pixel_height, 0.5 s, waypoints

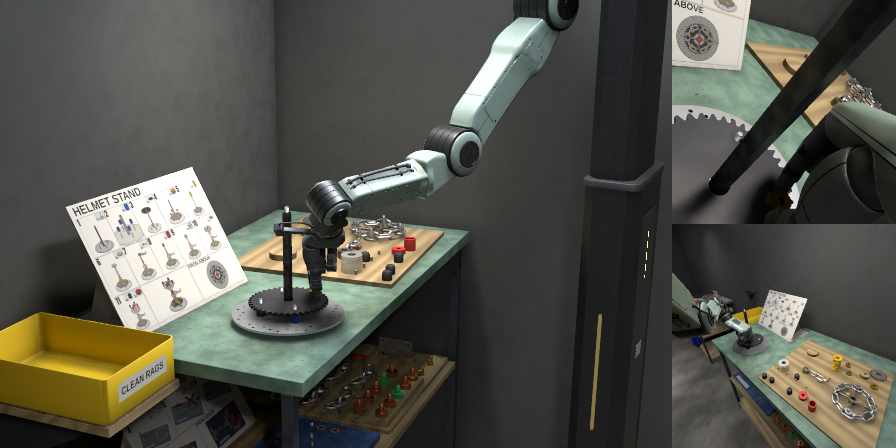R -47 698 1965, -1 100 5, -8 -5 100, 8, tips 17 37 148, 21 74 149, 8 53 77, -13 51 69. Camera 763, 0 27 96, 100 0 0

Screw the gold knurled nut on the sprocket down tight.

R316287064500502499505t497496499i502504500m500500501r500500501
